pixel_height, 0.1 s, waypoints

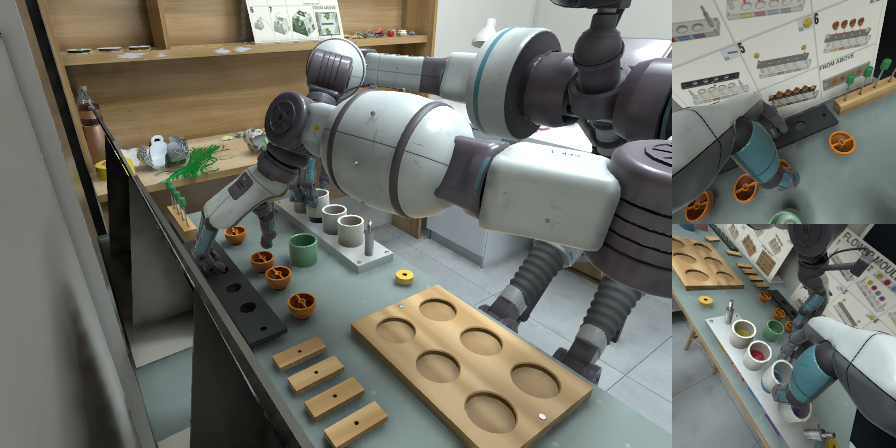R -47 330 803, 3 100 -1, -49 0 -87, 40, tips 22 27 153, 34 88 155, 8 86 154. L -171 366 632, -4 96 29, 85 -12 51, 73, tips 21 -12 153, 33 -104 154, 10 -105 155. Camera 408, -1 45 89, 100 2 0

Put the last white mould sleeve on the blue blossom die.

R316199061500500501485t502528493i498485497m500486496 L253247038499501500501t500501500i501500500m499500499
